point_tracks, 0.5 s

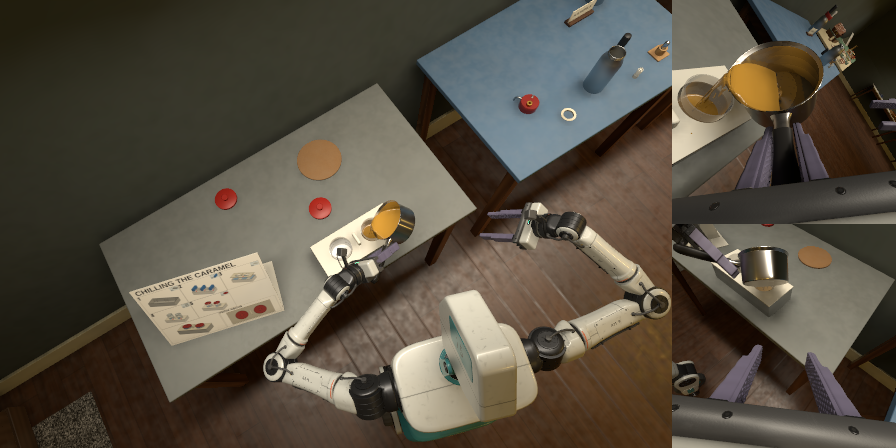R 473 6 1407, -55 0 84, 41 -87 27, 64. L 181 78 1494, 70 -42 58, 57 -18 -80, 27. Base. Camera 1630, -8 -32 -94
0: (522.7, 225.0, 1.307)
1: (483.8, 236.7, 1.396)
2: (492.5, 213.1, 1.418)
10: (366.2, 264.1, 1.424)
11: (395.0, 245.9, 1.475)
12: (385.5, 247.8, 1.513)
base: (0.000, 0.000, 0.000)

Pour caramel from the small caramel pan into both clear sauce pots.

0: (522.9, 225.1, 1.306)
1: (483.9, 236.8, 1.396)
2: (492.6, 213.2, 1.418)
10: (365.6, 264.4, 1.424)
11: (391.9, 246.4, 1.484)
12: (387.8, 247.2, 1.501)
